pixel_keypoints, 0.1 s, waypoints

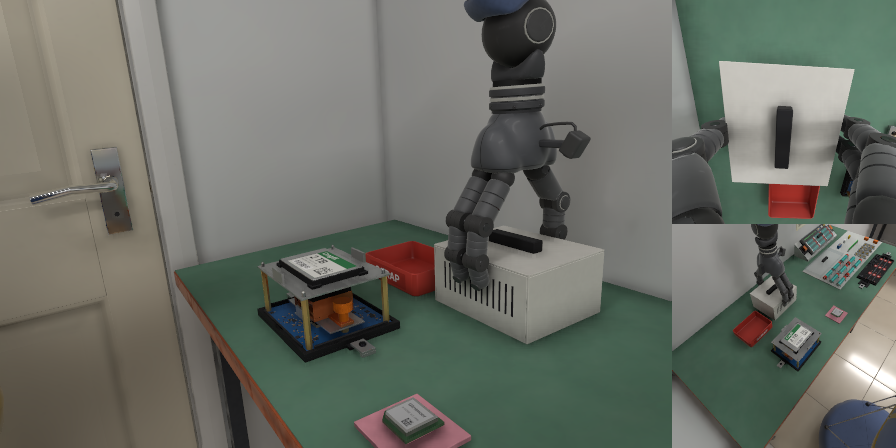R 222 39 590, 7 96 26, -87 19 -45, 123, tips 0 -74 177, 15 71 178, -15 71 178. Camera 277, -8 -96 -25

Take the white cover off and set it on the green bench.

R675408503707533498635567510t500545499i500462499m500462499
